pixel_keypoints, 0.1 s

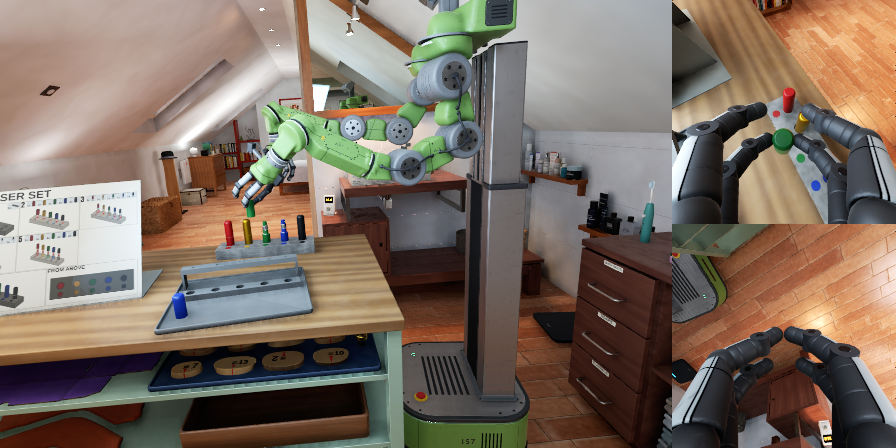R -217 -183 1516, 8 93 35, -91 -8 41, 0, tips 18 -8 146, 18 8 147, -18 20 147, -18 -20 147. L -255 -76 1080, -62 61 49, 43 -25 87, 33, tips 18 25 147, 18 -25 146, -18 -18 148, -18 18 148. Base. Camera 369, -7 -96 -25

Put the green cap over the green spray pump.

R441387500t500500500i500500500m500500501r500500500 L437415530420454529411459538i500500500m500509497r500490497 B500500500
